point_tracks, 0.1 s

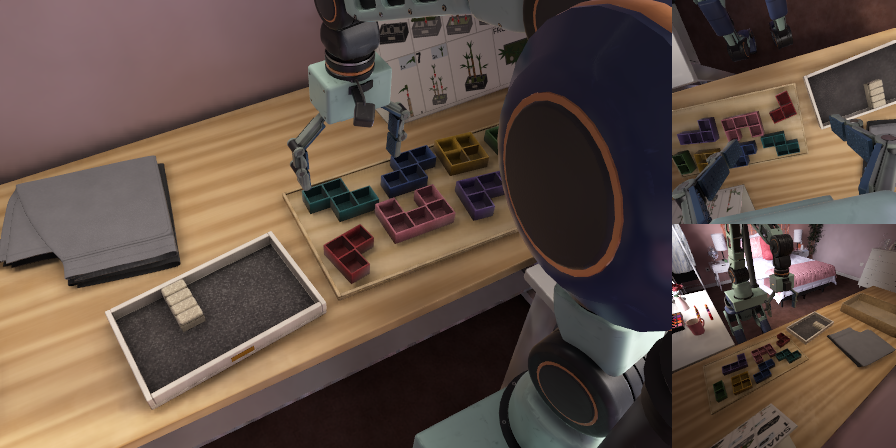R 21 -84 922, 2 65 76, -89 35 -29, 138. Camera 876, -2 -65 -76
0: (348.8, 103.7, 0.831)
1: (394.0, 150.8, 0.945)
2: (301.3, 185.0, 0.900)

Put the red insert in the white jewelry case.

0: (348.8, 103.7, 0.831)
1: (382.8, 155.0, 0.939)
2: (313.5, 180.5, 0.905)
